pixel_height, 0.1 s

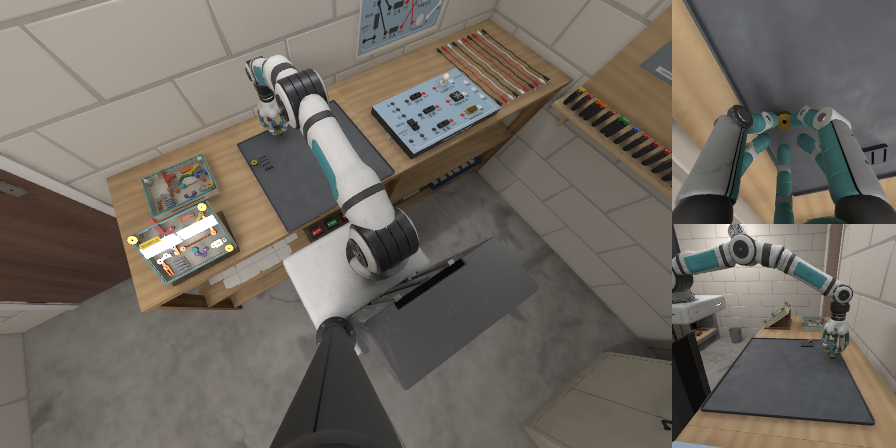R -262 775 762, 0 100 0, -66 0 -75, 34, tips 0 -25 146, 24 -8 147, 15 21 146, -15 20 147, -24 -8 147. Base. Camera 825, 0 93 36, 100 0 0

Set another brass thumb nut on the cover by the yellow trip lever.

R278129030500500500501t500500500i500500500m501500501r500500500l500500500 B500500500
